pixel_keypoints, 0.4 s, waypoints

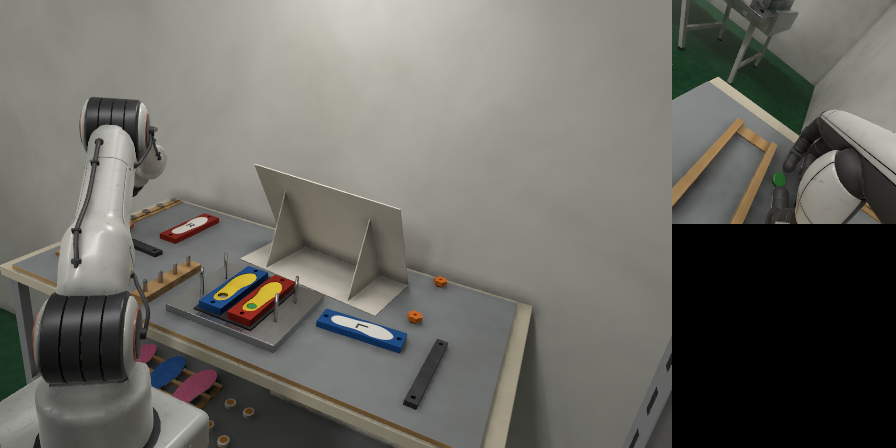R -624 50 1392, -10 92 39, -91 -24 35, 11, tips 25 44 155, 25 90 156, 9 61 106, -14 57 93, -31 55 84. Base. Camera 683, 11 -91 -39

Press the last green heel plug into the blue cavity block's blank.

R265467502272530504266527502t500500500i499499500m500500500r500500500l500500500 B500500500
